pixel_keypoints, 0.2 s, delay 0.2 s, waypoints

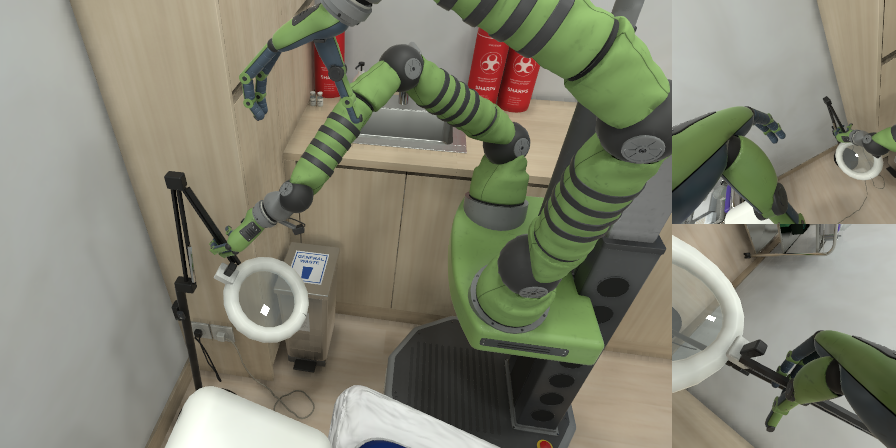R -282 35 1173, -65 4 76, -51 72 -48, 29, tips 14 11 146, 25 61 149, 6 50 145. L -40 -159 669, 0 77 64, 98 11 -14, 118, tips 15 27 141, 23 -110 144, 6 -110 144. Camera 1721, 0 -77 -64

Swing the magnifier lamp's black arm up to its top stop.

R427483445414498455409507467t502536500i493467484m499489493 L470200499522336499427325499
